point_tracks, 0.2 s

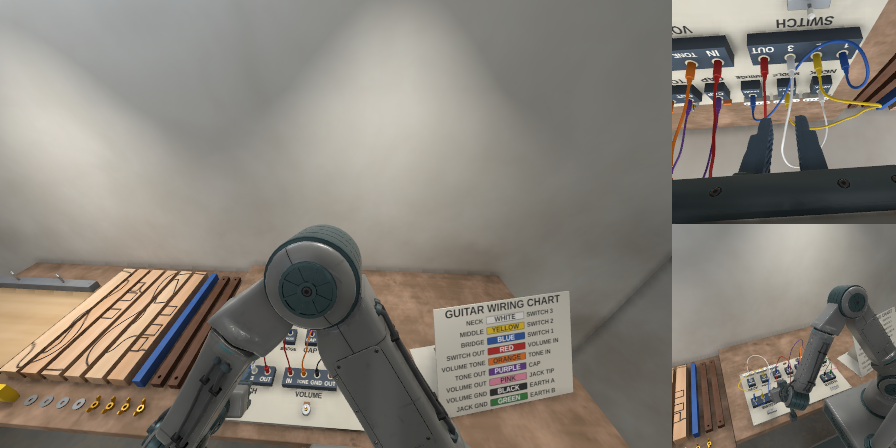R -232 368 546, 1 19 98, -100 -1 1, 21. Base. Camera 770, 0 -85 -53
0: (212.9, 403.5, 0.428)
1: (248.0, 374.3, 0.546)
2: (231.4, 374.0, 0.546)
base: (0.000, 0.000, 0.000)

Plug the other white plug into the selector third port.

0: (195.9, 392.3, 0.401)
1: (241.8, 365.9, 0.515)
2: (225.6, 362.9, 0.521)
